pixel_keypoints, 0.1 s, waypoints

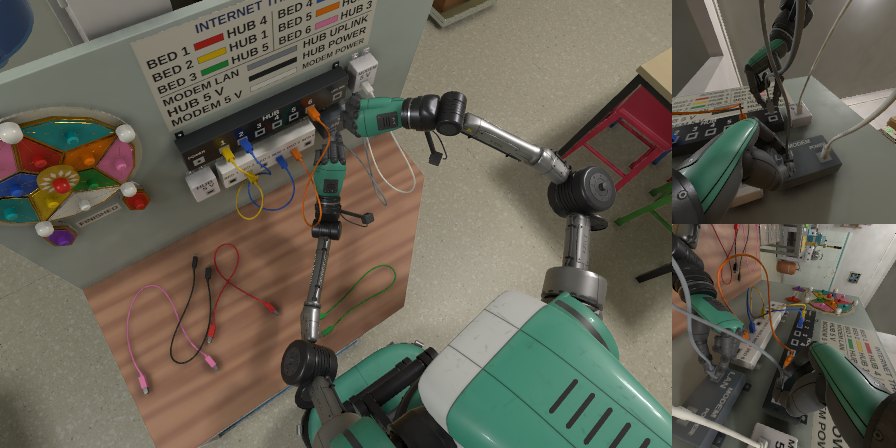R 28 -238 916, -52 -48 71, -84 46 -30, 3, tips 15 34 124, 16 58 125, 7 45 62, -11 43 56, -22 41 51. L 3 -205 1046, 1 -94 35, -9 35 93, 0, tips 16 -37 123, 16 -58 125, 7 -45 63, -10 -43 56, -22 -42 51. Base. Camera 1099, 9 -39 -92

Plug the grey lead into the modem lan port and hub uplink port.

R545358499516330499509334501t504528487i506472486m500500500r500500500l501500501 L497434506497371506496365506t505461477i509540474m500500500r500501500l500500500 B500500500
